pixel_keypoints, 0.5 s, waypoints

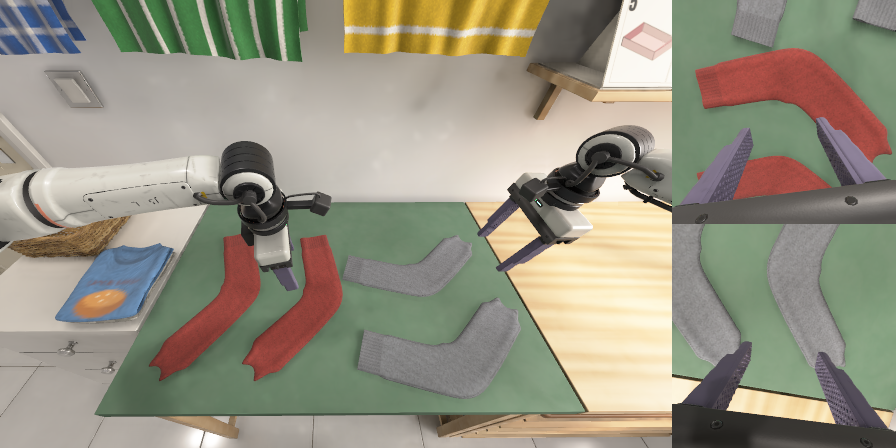R 352 55 544, -13 60 79, -11 -80 59, 78. L -97 86 512, 4 57 82, 20 80 -56, 78. Base. Head 0 45. Camera 1341, 0 -71 -71

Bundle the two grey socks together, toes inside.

R685482580650552579643505563 L469516572487580578468533549 B500500500 E499499
